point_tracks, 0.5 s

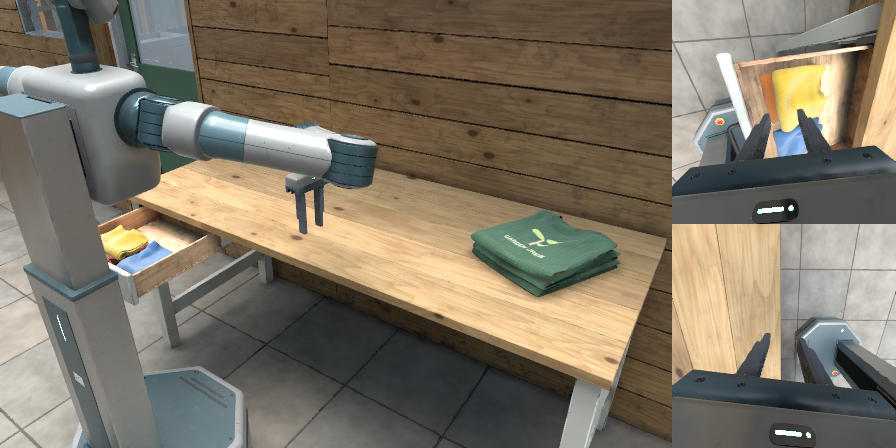R -70 4 1498, 3 89 46, -70 35 -62, 50. L -845 12 1815, 35 71 61, 52 -69 50, 50. Base. Camera 1648, -3 -88 -47
0: (308.2, 185.2, 1.442)
1: (319.2, 220.0, 1.520)
2: (301.1, 228.7, 1.476)
10: (64.5, 200.8, 1.741)
11: (95.5, 219.6, 1.832)
12: (80.1, 233.8, 1.797)
base: (0.000, 0.000, 0.000)

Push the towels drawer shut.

0: (308.4, 185.3, 1.443)
1: (319.4, 220.1, 1.520)
2: (301.3, 228.7, 1.477)
10: (61.1, 201.8, 1.733)
11: (93.1, 219.9, 1.823)
12: (77.9, 234.5, 1.790)
